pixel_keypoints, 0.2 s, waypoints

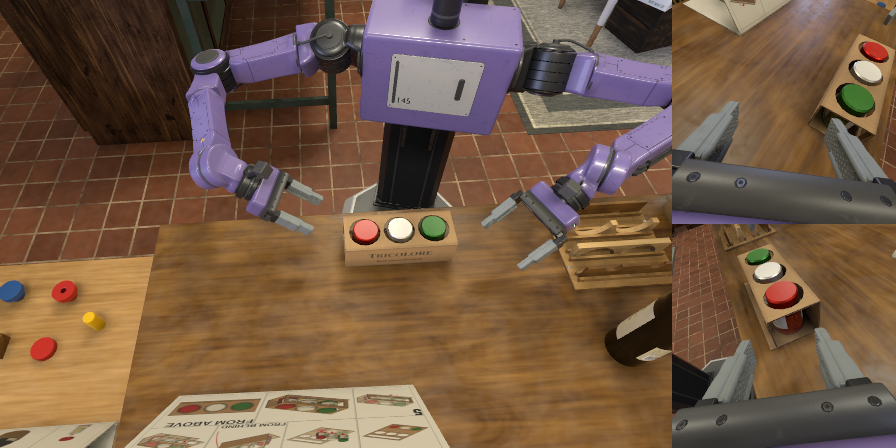R -51 -21 853, 86 42 28, -23 82 -52, 65. L 323 36 792, -72 64 26, -46 -73 50, 94. Base. Camera 793, -2 -55 -83

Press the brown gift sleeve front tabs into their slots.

R414417471473449471453500469 L722466500
